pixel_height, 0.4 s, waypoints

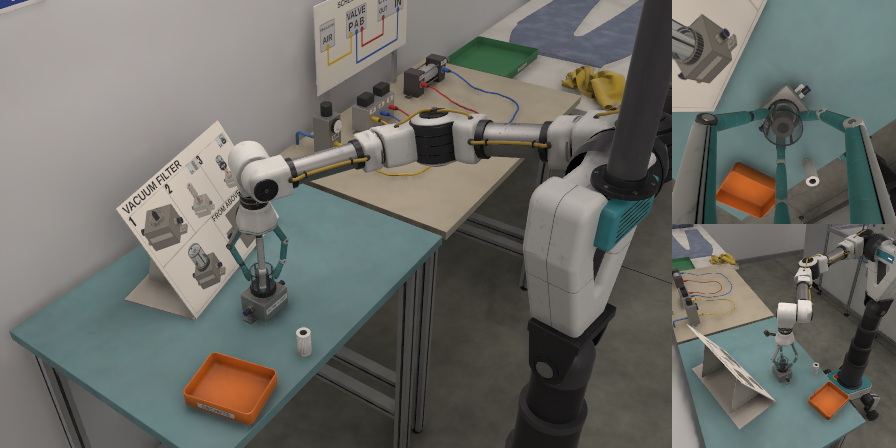R -185 994 1187, 0 100 0, 95 0 -32, 44, tips 0 -31 198, 23 18 199, -24 8 199. Camera 1079, -1 58 81, 100 3 0

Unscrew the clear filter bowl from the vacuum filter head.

R263278084500482500505t500497500i501502500m496501500
